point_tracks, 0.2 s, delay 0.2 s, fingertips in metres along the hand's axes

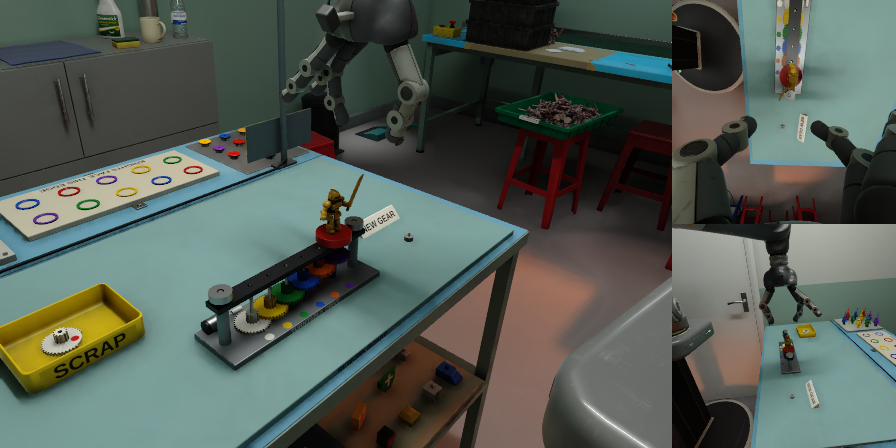R 43 -144 725, -3 87 49, -74 -35 57, 70, tips 0 -48 176, 30 125 157, 0 46 178, -30 124 157. Base. Camera 493, 3 -87 -49
0: (372.5, 24.8, 0.666)
1: (393.0, 125.6, 0.699)
2: (341.8, 110.0, 0.751)
3 thumb: (0.000, -0.048, 0.176)
4 index: (0.030, 0.125, 0.157)
5 middle: (0.000, 0.046, 0.178)
6 ring: (-0.030, 0.124, 0.157)
base: (0.000, 0.000, 0.000)

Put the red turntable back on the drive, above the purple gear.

0: (382.0, 24.2, 0.673)
1: (402.7, 124.1, 0.706)
2: (350.7, 109.0, 0.758)
